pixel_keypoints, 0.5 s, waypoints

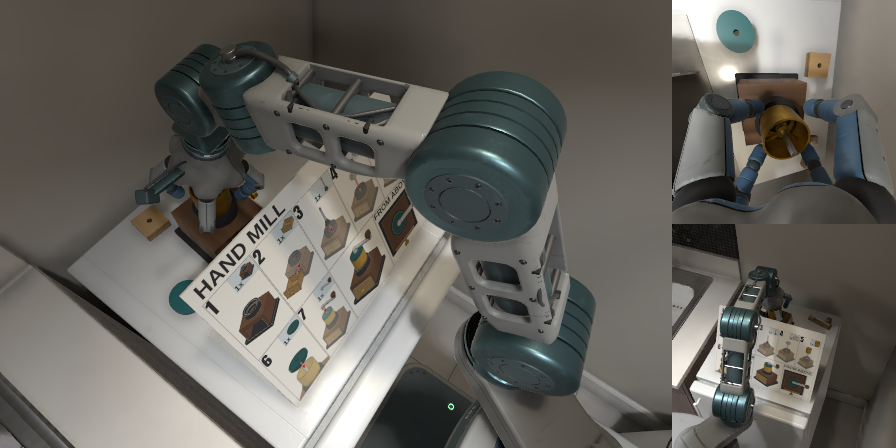R -204 -52 660, -26 33 91, -7 -94 32, 76, tips 0 -47 157, 47 0 157, 0 47 157, -48 0 157. Base. Camera 696, 5 -49 -87

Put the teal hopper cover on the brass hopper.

R355370398359479412361387419t500499501i500500500m500501500r499500500
